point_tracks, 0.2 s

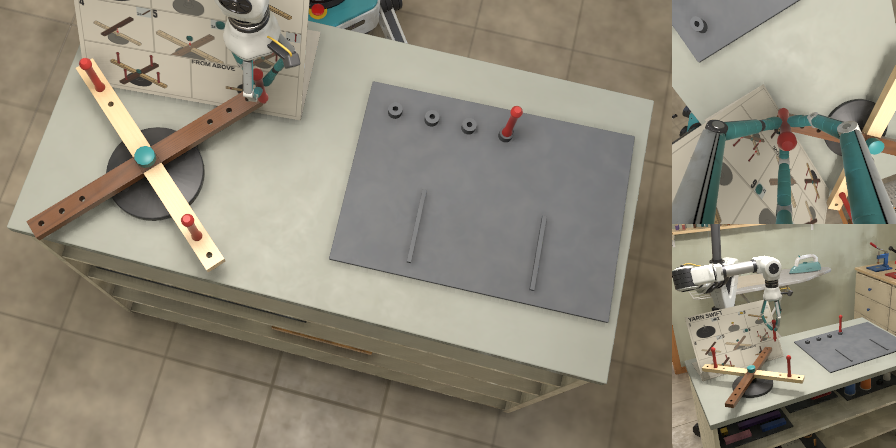R -127 -235 1370, -1 31 95, -95 30 -11, 8, tips 0 -9 198, 10 6 198, -9 5 199. Base. Camera 1422, -1 -29 -96
0: (253.0, 45.3, 1.256)
1: (266.8, 79.8, 1.371)
2: (251.0, 84.6, 1.368)
3: (0.000, -0.009, 0.198)
4: (0.010, 0.006, 0.198)
5: (-0.009, 0.005, 0.199)
base: (0.000, 0.000, 0.000)

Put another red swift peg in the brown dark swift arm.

0: (219.2, 47.6, 1.266)
1: (239.1, 82.0, 1.381)
2: (214.6, 86.1, 1.378)
3: (0.000, 0.010, 0.191)
4: (-0.018, -0.011, 0.184)
5: (0.018, -0.010, 0.185)
